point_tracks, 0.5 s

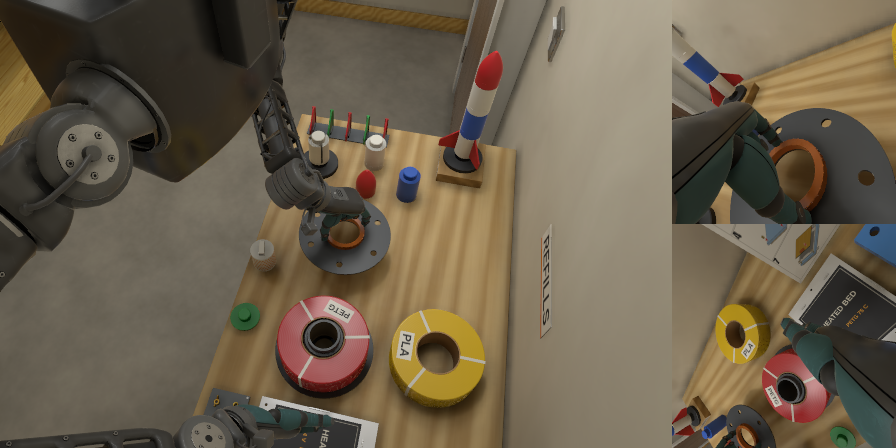R -51 228 798, 35 -66 67, 35 75 56, 30, tips 55 104 75, 26 143 97, 4 154 102, -17 145 98. L 20 11 1114, -1 53 85, -93 32 -21, 53, tips 15 1 125, 15 -90 125, 6 -44 65, -10 -42 57. Base. Camera 1026, 0 -54 -84
0: (267.9, 444.0, 0.718)
1: (295.4, 360.9, 0.785)
2: (307.7, 380.0, 0.812)
3: (0.055, 0.104, 0.075)
4: (0.026, 0.143, 0.097)
5: (0.004, 0.154, 0.102)
6: (-0.017, 0.145, 0.098)
10: (346.0, 195.7, 1.012)
11: (328.8, 233.3, 1.106)
12: (359.9, 222.6, 1.121)
13: (0.015, 0.001, 0.125)
14: (0.015, -0.090, 0.125)
15: (0.006, -0.044, 0.065)
16: (-0.010, -0.042, 0.057)
base: (0.000, 0.000, 0.000)

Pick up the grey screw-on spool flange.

0: (267.6, 444.0, 0.718)
1: (295.3, 361.0, 0.784)
2: (307.5, 380.0, 0.812)
4: (0.026, 0.142, 0.097)
5: (0.004, 0.153, 0.102)
10: (344.2, 203.3, 0.989)
11: (328.9, 236.2, 1.089)
12: (356.2, 235.4, 1.091)
13: (0.017, -0.033, 0.123)
14: (0.018, -0.056, 0.121)
15: (0.006, -0.045, 0.063)
16: (-0.010, -0.043, 0.056)
